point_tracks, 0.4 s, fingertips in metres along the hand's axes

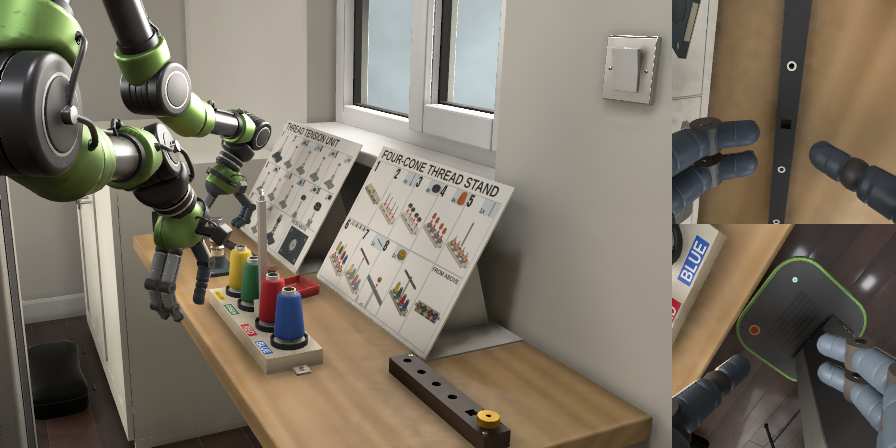R -218 113 1064, -1 96 26, -42 24 -87, 48, tips 0 -33 145, 12 32 146, -12 32 146. L -254 12 1716, 1 96 28, -83 16 -53, 32, tips 0 25 130, 12 -24 131, -12 -24 131. Base. Camera 513, 1 -96 -27
0: (180.2, 221.1, 1.033)
1: (198.0, 293.7, 1.094)
2: (169.6, 309.2, 1.035)
3 thumb: (0.000, -0.033, 0.145)
4 index: (0.012, 0.032, 0.146)
5 middle: (-0.012, 0.032, 0.146)
10: (223.5, 177.7, 1.682)
11: (216.0, 229.8, 1.702)
12: (236.2, 226.1, 1.730)
13 thumb: (0.000, 0.025, 0.130)
14 index: (0.012, -0.024, 0.131)
15 middle: (-0.012, -0.024, 0.131)
base: (0.000, 0.000, 0.000)

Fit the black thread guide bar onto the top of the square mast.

0: (180.1, 221.2, 1.033)
1: (197.9, 293.8, 1.094)
2: (169.6, 309.2, 1.035)
10: (223.5, 182.1, 1.685)
11: (215.9, 234.1, 1.705)
12: (236.2, 230.3, 1.733)
13 thumb: (0.000, 0.026, 0.130)
